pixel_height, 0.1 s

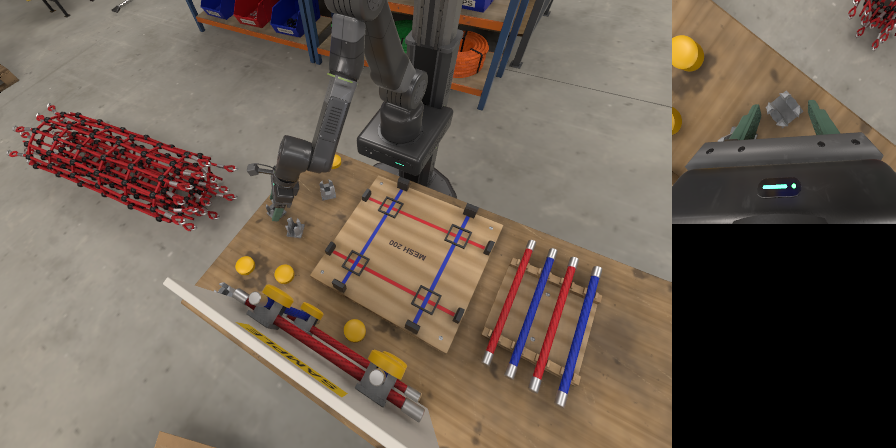R -280 781 538, -46 88 -8, -18 0 98, 68. Base. Camera 817, -10 85 51, 99 12 0

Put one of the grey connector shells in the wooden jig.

R274208027 B500500500
